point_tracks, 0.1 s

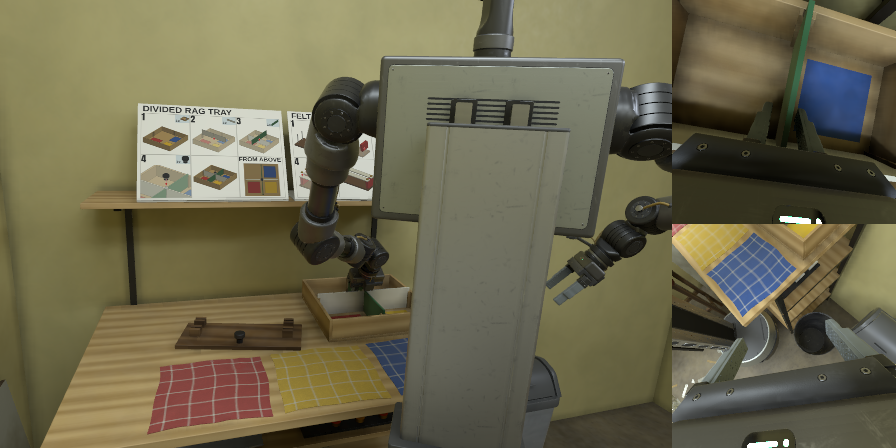R 579 178 1173, -66 68 33, 26 -20 94, 110. L 80 243 1516, -18 73 66, 95 -3 30, 32. Base. Camera 614, 4 -97 -22
0: (592.3, 260.8, 1.134)
1: (559.1, 299.3, 1.112)
2: (549.2, 282.3, 1.235)
10: (366.5, 271.0, 1.437)
11: (365.6, 293.7, 1.523)
12: (351.2, 294.9, 1.508)
base: (0.000, 0.000, 0.000)

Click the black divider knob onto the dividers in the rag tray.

0: (592.3, 260.8, 1.134)
1: (559.1, 299.3, 1.112)
2: (549.1, 282.3, 1.235)
10: (366.7, 269.6, 1.436)
11: (365.9, 292.5, 1.522)
12: (351.4, 293.6, 1.507)
